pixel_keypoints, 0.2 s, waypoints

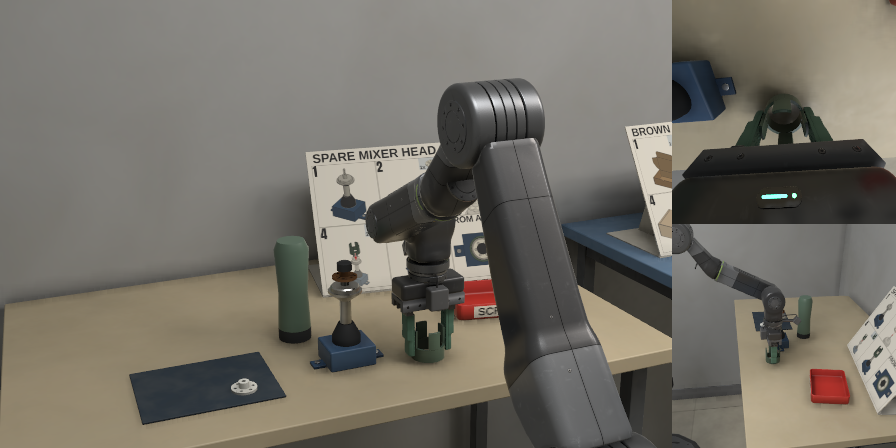R 153 201 1442, 3 96 29, 94 -13 31, 55. Base. Camera 645, -3 -96 -29

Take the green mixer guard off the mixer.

R590581501573686503608676500 B500500500
